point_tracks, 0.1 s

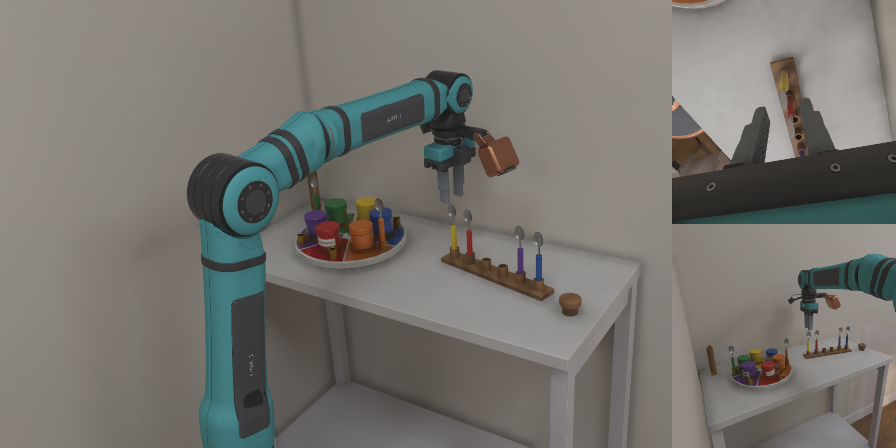R 249 -66 1653, 11 90 42, 76 -35 56, 32. Base. Camera 1690, -11 -90 -42
0: (448.3, 139.7, 1.603)
1: (442.5, 196.5, 1.639)
2: (458.8, 188.6, 1.668)
base: (0.000, 0.000, 0.000)

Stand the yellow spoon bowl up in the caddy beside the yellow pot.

0: (448.4, 139.8, 1.604)
1: (442.6, 196.6, 1.640)
2: (458.9, 188.7, 1.669)
